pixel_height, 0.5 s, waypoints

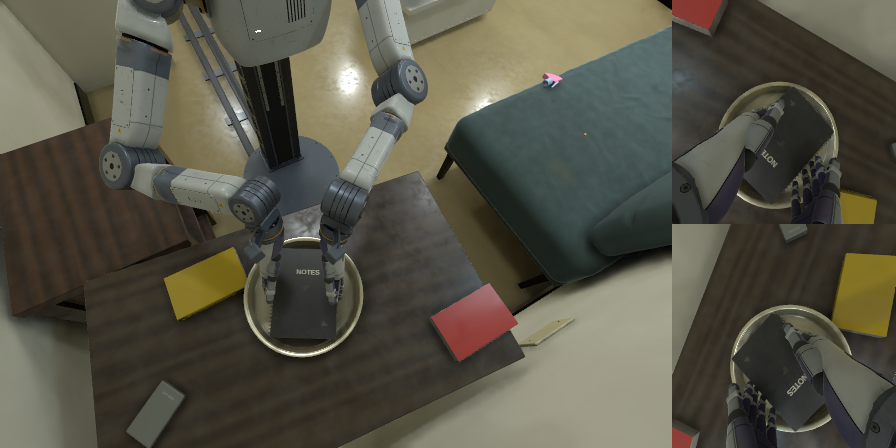R -50 686 164, 75 61 -25, -66 66 -35, 28, tips 56 104 74, 26 141 101, 4 153 102, -18 144 98, -39 121 88. L -50 685 166, -76 61 -21, -64 -66 39, 29, tips 56 -104 74, 26 -141 100, 4 -154 102, -18 -145 97, -40 -122 85. Camera 790, 3 92 40, 100 -3 0

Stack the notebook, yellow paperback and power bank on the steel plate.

R305279097499498496485t500500500i501502497m501490509r503488511l499502497 L296278098500502504486t501500501i500498497m502511510r501511511l500500500
